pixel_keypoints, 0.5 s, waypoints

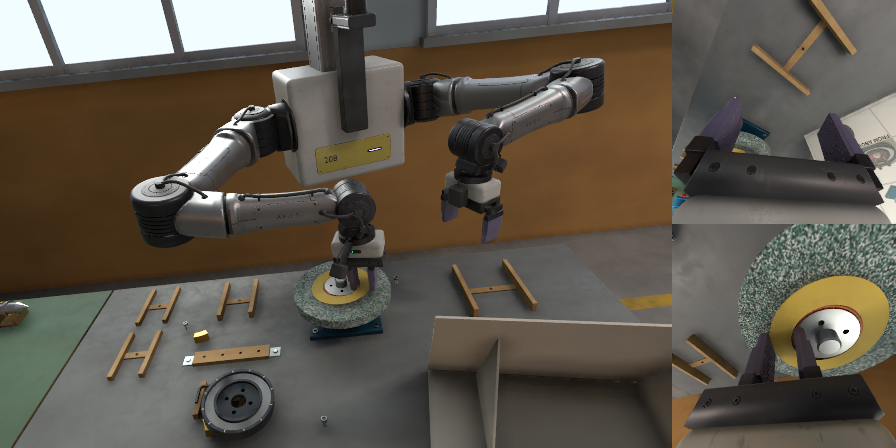R 55 113 852, 15 87 48, -97 3 25, 27. L 269 -1 860, 9 86 50, 53 38 -76, 94. Base. Camera 627, -9 -86 -49

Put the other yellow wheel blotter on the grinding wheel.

R520507501542583499512583503 L635416500654515500611483500 B500500500
